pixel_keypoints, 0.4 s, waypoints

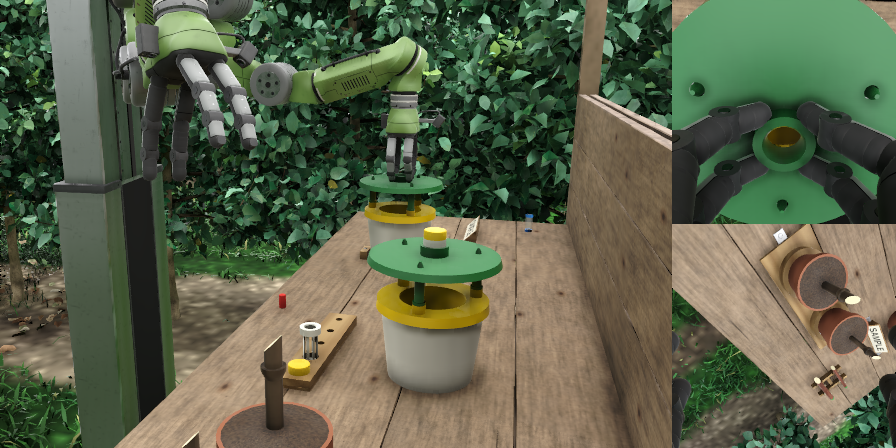R -150 -75 697, 13 99 -11, 65 -16 -74, 126, tips 18 -74 147, 18 74 147, -18 74 147, -18 -74 147. L 147 -110 1463, -1 97 24, -25 23 -94, 15, tips 19 15 145, 18 -16 146, -18 -17 145, -18 17 146. Base. Camera 453, 0 -97 -25

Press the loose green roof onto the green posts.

R348234500328417500395367500i500500500m500500500 L566346500563428498565424502t500505500i500495500m500496500r500504500 B500500500
